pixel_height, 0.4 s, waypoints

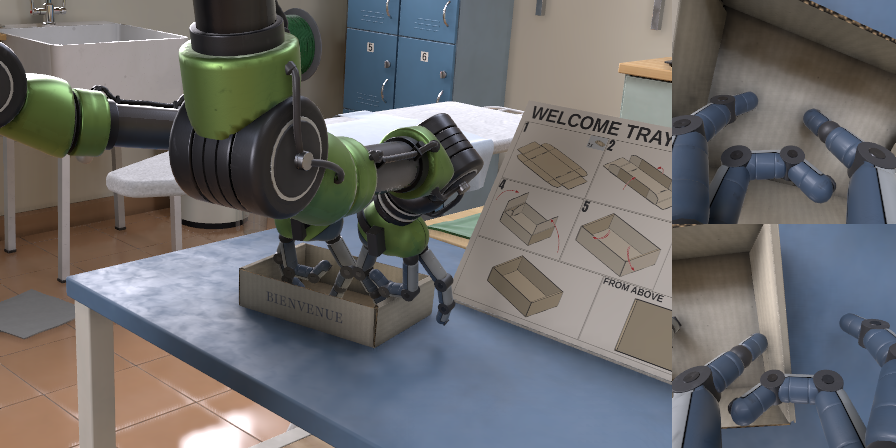R 101 468 1174, 15 96 22, 83 0 -56, 21, tips 0 -23 146, 12 55 147, -12 -23 91. L -4 485 1263, 13 97 20, 94 -5 -35, 13, tips 0 26 147, 12 -30 148, -12 21 91. Base. Camera 504, 1 30 96, 100 -5 0

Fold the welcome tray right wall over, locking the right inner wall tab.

R399307035500500500502t500499498i500500500m500505513 L313301003499500502510t500511502i500501501m500500501 B500500500
